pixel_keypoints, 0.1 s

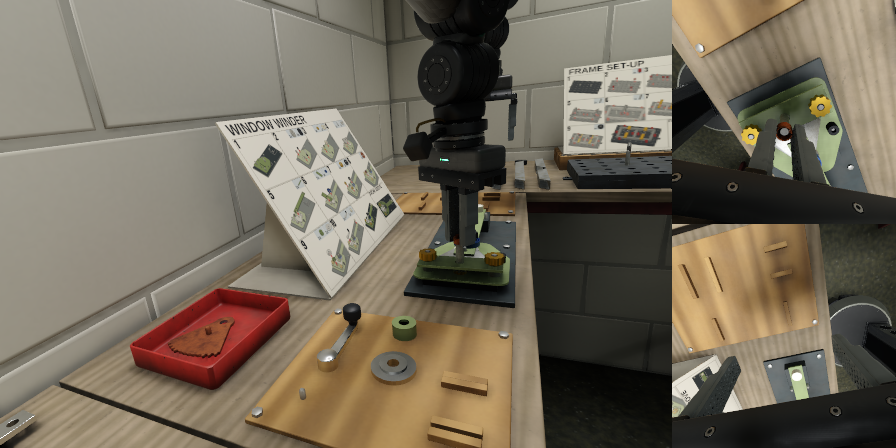R 324 -193 830, 10 95 29, 90 3 -43, 100. L 172 14 522, 11 95 29, -45 -21 87, 17. Base. Camera 1126, -11 -95 -29

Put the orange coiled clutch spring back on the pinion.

R645282500 L621390504616517490627522518 B500500500
